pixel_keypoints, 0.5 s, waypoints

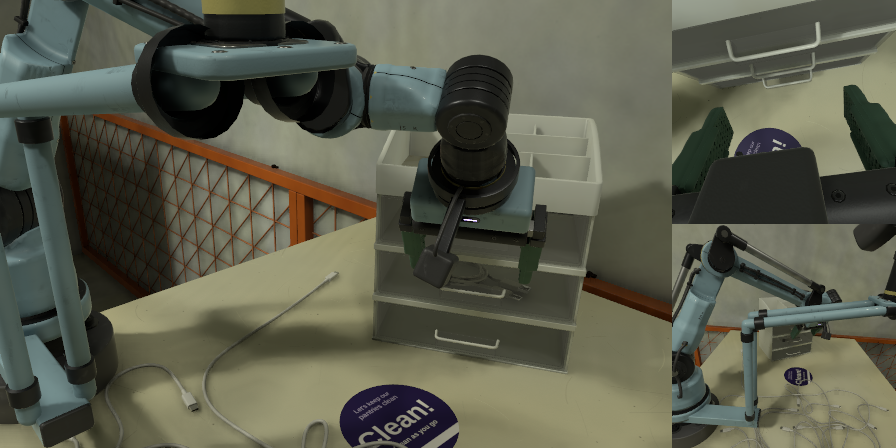R 133 34 568, 18 55 82, 95 11 -28, 94. Camera 1151, 0 -93 -37

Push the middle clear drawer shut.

done
